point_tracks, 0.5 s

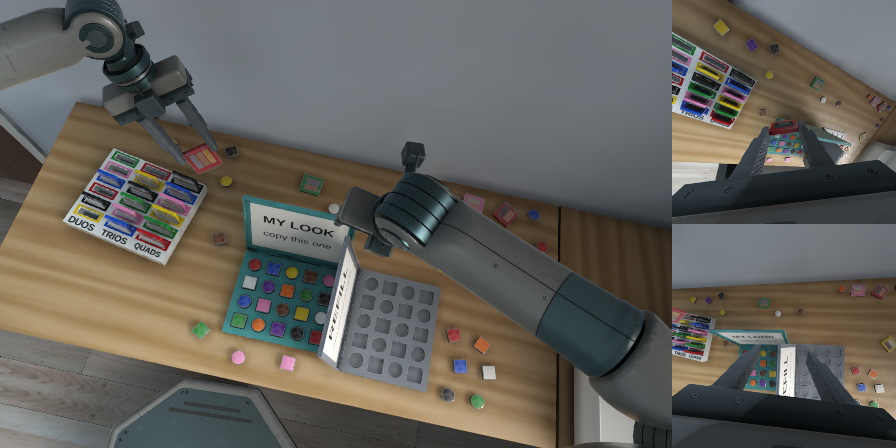R 50 9 742, -14 8 99, 92 38 10, 84. L -255 -135 812, 26 52 82, 92 -39 -5, 51. Camera 978, 7 -37 -93
0: (383.2, 222.6, 0.623)
1: (336.5, 216.4, 0.737)
2: (393.8, 240.3, 0.747)
10: (155.5, 99.7, 0.715)
11: (212.4, 140.8, 0.811)
12: (176.9, 156.4, 0.814)

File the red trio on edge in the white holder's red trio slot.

0: (379.9, 218.0, 0.618)
1: (341.5, 221.4, 0.738)
2: (402.2, 240.1, 0.734)
10: (115.8, 91.2, 0.758)
11: (164.2, 135.2, 0.862)
12: (131.5, 134.9, 0.869)
